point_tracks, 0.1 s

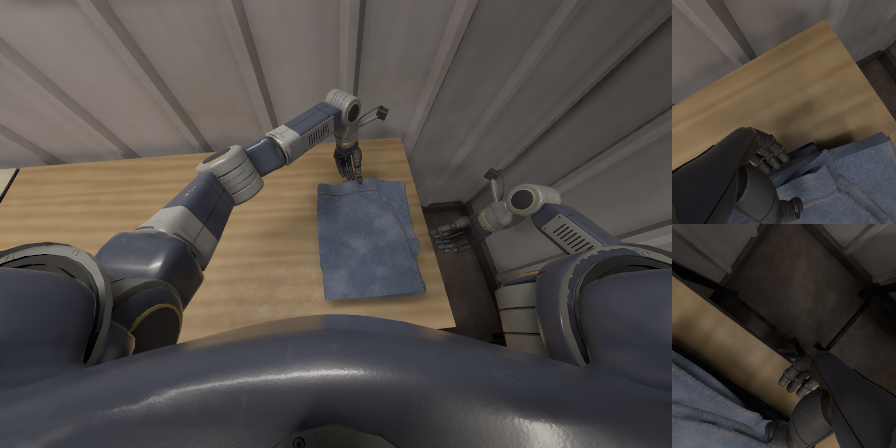R 292 34 652, -84 30 46, 54 30 79, 47, tips 15 16 124, 21 78 126, 4 78 126, -12 78 122, -27 80 109. L 70 -151 725, 26 86 44, 11 43 -90, 46, tips 15 -16 124, 21 -78 125, 4 -78 125, -12 -78 122, -27 -80 109. Base. Head 0 66. Camera 1523, 0 -41 -91
0: (482.0, 222.3, 0.597)
1: (432.8, 231.5, 0.626)
2: (437.2, 237.4, 0.679)
3: (0.015, 0.016, 0.124)
4: (0.021, 0.078, 0.126)
5: (0.004, 0.078, 0.126)
6: (-0.012, 0.078, 0.122)
7: (-0.027, 0.080, 0.109)
10: (348.1, 138.2, 0.671)
11: (358.9, 178.9, 0.695)
12: (354.8, 173.9, 0.754)
13: (0.015, -0.016, 0.124)
14: (0.021, -0.078, 0.125)
15: (0.004, -0.078, 0.125)
16: (-0.012, -0.078, 0.122)
17: (-0.027, -0.080, 0.109)
base: (0.000, 0.000, 0.000)
head: (0.001, 1.150)

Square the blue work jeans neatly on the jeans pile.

3: (0.015, 0.015, 0.125)
6: (-0.013, 0.078, 0.122)
7: (-0.028, 0.079, 0.110)
10: (347.7, 138.9, 0.675)
11: (358.5, 179.2, 0.699)
12: (354.5, 174.2, 0.758)
14: (0.021, -0.077, 0.125)
15: (0.004, -0.077, 0.125)
16: (-0.012, -0.079, 0.122)
